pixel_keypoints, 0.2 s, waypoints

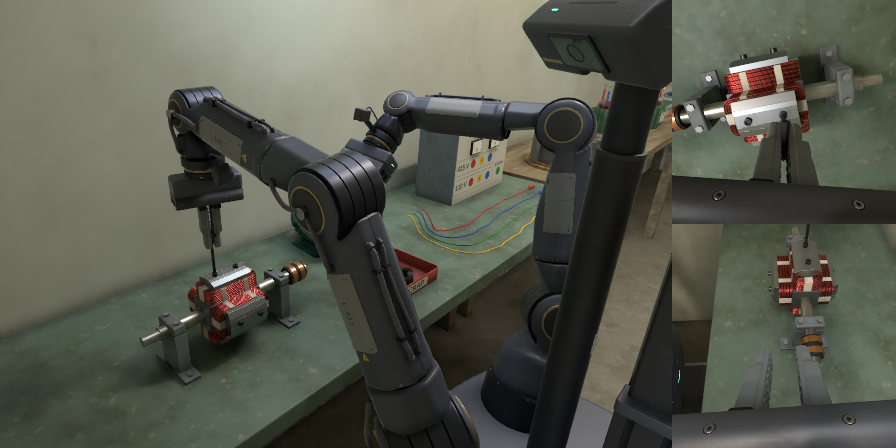R 10 -52 962, -57 81 -15, -70 -38 61, 20. L -215 28 835, -1 91 41, -88 19 -43, 4. Base. Camera 599, 1 -91 -41

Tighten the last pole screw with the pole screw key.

R537390500511465500497455500 L368425501370524503381522498 B500500500
